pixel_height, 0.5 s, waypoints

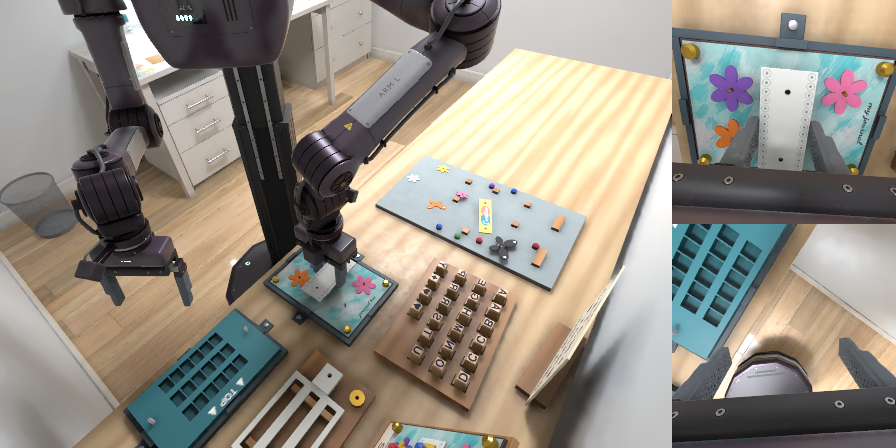R -348 536 356, -6 98 -17, -100 -6 0, 110. L -46 601 444, 0 100 0, 78 0 -63, 49. Base. Camera 646, -4 72 69, 100 5 0

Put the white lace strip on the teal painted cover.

R152296110500500500500 L328274039500500500495 B500500499
